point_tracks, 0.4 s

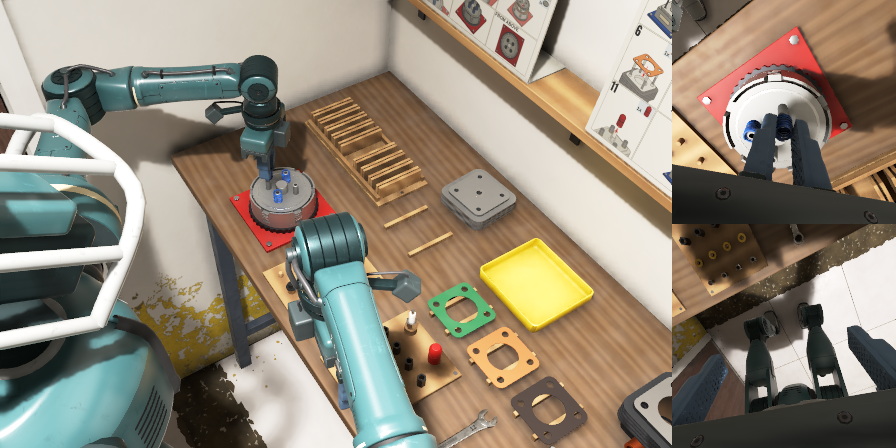R -6 160 870, 0 66 75, 32 71 -63, 110. L -128 -104 1341, -1 64 77, 26 -74 62, 15. Base. Camera 1047, 0 -66 -75
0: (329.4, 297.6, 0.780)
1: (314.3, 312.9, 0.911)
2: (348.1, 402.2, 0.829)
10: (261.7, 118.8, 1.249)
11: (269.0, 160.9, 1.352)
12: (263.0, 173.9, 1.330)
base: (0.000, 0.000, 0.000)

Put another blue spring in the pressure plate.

0: (329.3, 297.3, 0.780)
1: (314.2, 312.7, 0.911)
2: (348.0, 401.9, 0.829)
10: (258.4, 120.0, 1.253)
11: (266.7, 165.1, 1.350)
12: (263.3, 172.5, 1.338)
